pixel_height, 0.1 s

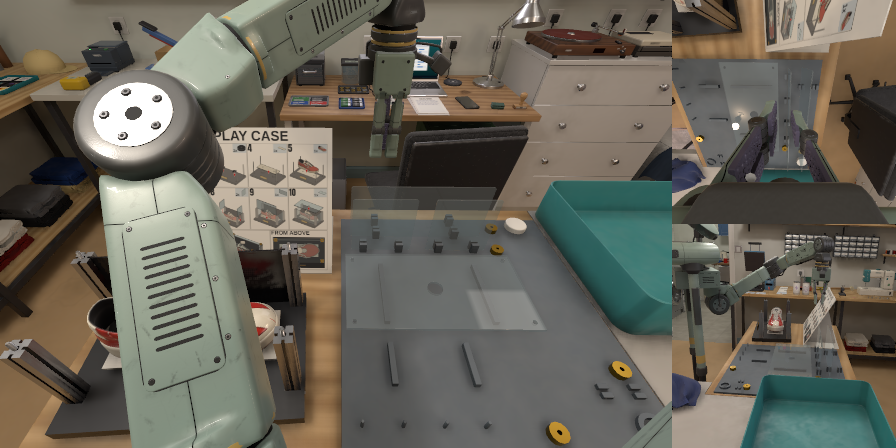R 80 256 501, 0 100 -1, 1 1 100, 18. Base. Head -29 41. Camera 535, 0 66 75, 100 0 0

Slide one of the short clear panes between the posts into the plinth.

R389161237501500500500 B500500500
